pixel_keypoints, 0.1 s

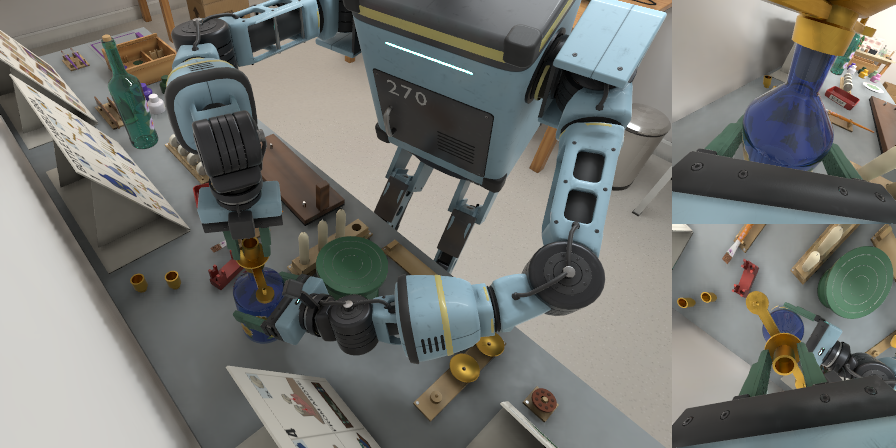R -134 40 695, 0 67 74, 99 -10 10, 37. L -143 131 800, -82 -12 55, 49 -64 59, 89. Base. Camera 776, 2 -67 -74

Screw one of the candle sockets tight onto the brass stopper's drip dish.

R403455499397539499433533500 L473629500437577496405637504 B500500500
